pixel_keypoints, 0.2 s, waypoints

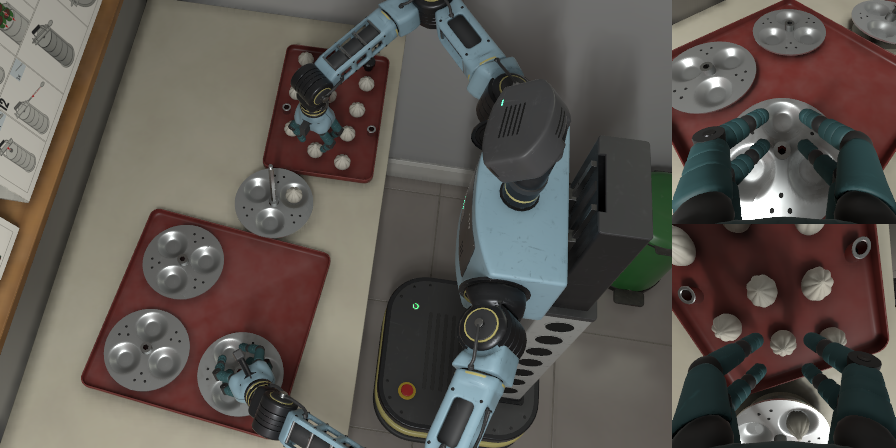R -44 -200 1853, 2 37 93, 87 45 -20, 39, tips 19 -28 131, 19 27 131, -19 27 131, -19 -27 131. L -197 273 1611, -41 -28 87, 85 -47 25, 29, tips 19 22 131, 19 -23 131, -19 -23 131, -19 23 131. Base. Camera 2390, 3 -44 -90

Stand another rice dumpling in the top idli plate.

R480324506469355505494370506i500499500m500500500r500500500 L420744500411694500391711501t500500500i500500500m500501500r500500500 B500500500
